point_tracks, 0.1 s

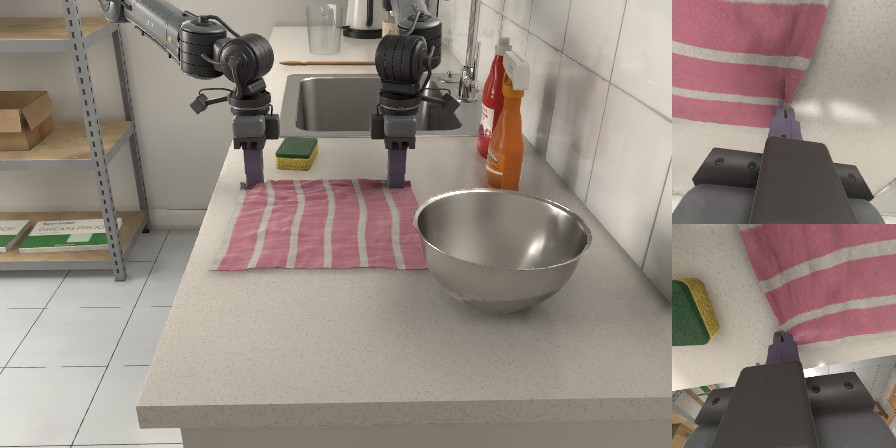R -141 -76 1082, 0 90 45, 0 45 -90, 2. L 104 -77 1083, 0 90 45, 0 -45 90, 2. Camera 444, 0 -89 -46
0: (249.5, 111.8, 1.028)
1: (254.8, 176.8, 1.091)
2: (253.3, 181.6, 1.072)
10: (397.9, 111.7, 1.029)
11: (394.3, 176.5, 1.093)
12: (395.4, 181.4, 1.073)

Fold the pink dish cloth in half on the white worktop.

0: (249.3, 112.8, 1.030)
1: (254.3, 177.7, 1.093)
2: (252.9, 182.3, 1.074)
10: (397.7, 112.8, 1.031)
11: (394.3, 177.6, 1.094)
12: (395.2, 182.1, 1.075)
